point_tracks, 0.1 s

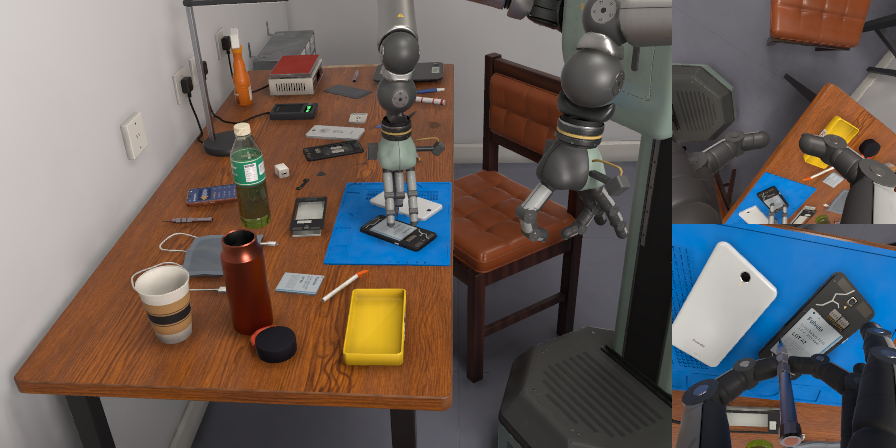R 124 -48 1499, 4 87 49, 8 49 -87, 5, tips 0 -13 129, 23 81 144, 0 10 131, -23 81 144. L 310 21 1031, -9 90 42, -92 9 -37, 26, tips 0 23 129, 23 -102 129, 0 -21 131, -23 -102 129. Base. Camera 770, -8 -87 -49
0: (395.3, 146.7, 1.439)
1: (394.2, 197.2, 1.509)
2: (396.0, 202.9, 1.488)
3: (0.000, -0.013, 0.129)
4: (0.023, 0.081, 0.144)
5: (0.000, 0.010, 0.131)
6: (-0.023, 0.081, 0.144)
10: (571.4, 158.8, 0.980)
11: (539.3, 239.4, 1.022)
12: (565.5, 236.3, 1.039)
13: (0.000, 0.023, 0.129)
14: (0.023, -0.102, 0.129)
15: (0.000, -0.021, 0.131)
16: (-0.023, -0.102, 0.129)
base: (0.000, 0.000, 0.000)

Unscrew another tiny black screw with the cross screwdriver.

0: (395.8, 147.0, 1.442)
1: (393.2, 198.9, 1.507)
2: (399.3, 202.3, 1.492)
3: (0.000, 0.008, 0.113)
4: (0.023, 0.082, 0.144)
5: (0.000, -0.023, 0.098)
6: (-0.023, 0.082, 0.144)
10: (571.2, 158.5, 0.980)
11: (538.9, 239.2, 1.022)
12: (565.4, 236.1, 1.039)
13: (0.000, 0.024, 0.129)
